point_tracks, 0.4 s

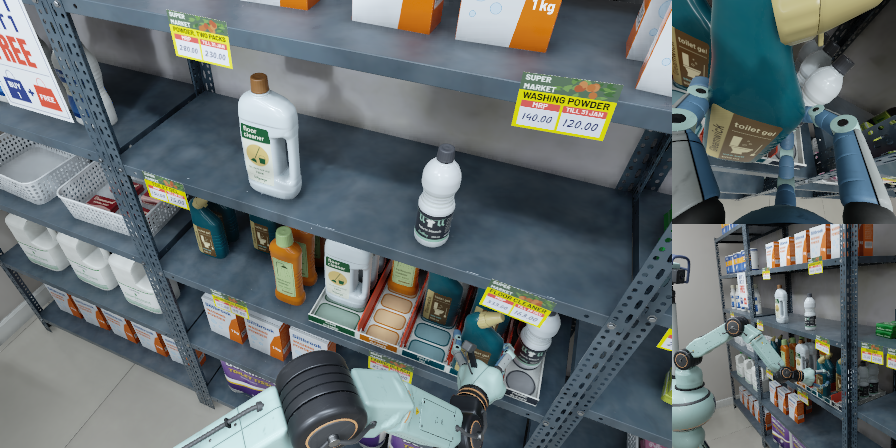R 345 278 1047, 53 -36 77, 84 37 -40, 73, tips 0 -88 142, 18 14 147, -18 15 148. Base. Camera 1071, 0 -72 -69
0: (477.7, 386.0, 0.955)
1: (473.9, 341.3, 1.066)
2: (515.8, 361.9, 1.029)
3: (0.000, -0.088, 0.142)
4: (0.018, 0.014, 0.147)
5: (-0.018, 0.015, 0.148)
base: (0.000, 0.000, 0.000)

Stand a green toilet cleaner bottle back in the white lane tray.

0: (483.1, 364.1, 0.996)
1: (483.0, 325.0, 1.103)
2: (516.6, 341.7, 1.071)
3: (0.000, -0.063, 0.150)
4: (0.015, -0.003, 0.142)
5: (-0.009, -0.006, 0.139)
